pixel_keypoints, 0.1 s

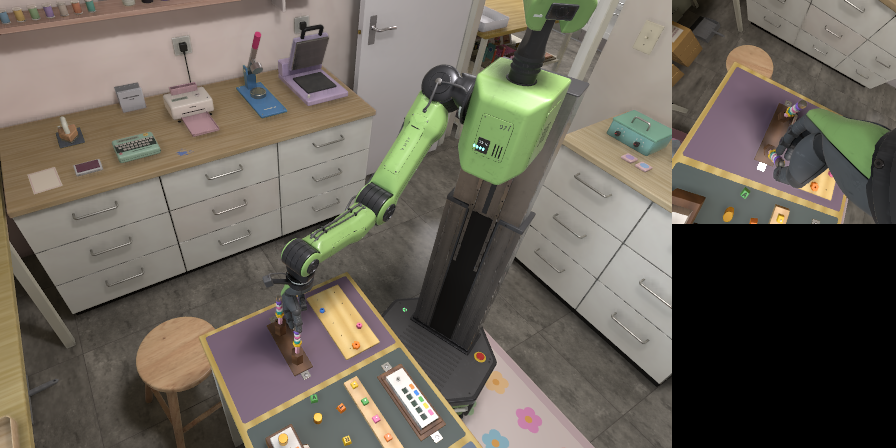R -99 254 1133, 14 97 18, -33 -12 93, 17, tips 14 31 124, 24 63 125, 6 63 125, -10 44 55. Base. Camera 1925, 5 -71 -70

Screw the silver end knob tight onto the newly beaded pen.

R444585492465652499454648498t501499499i500500500m500500500r500499503
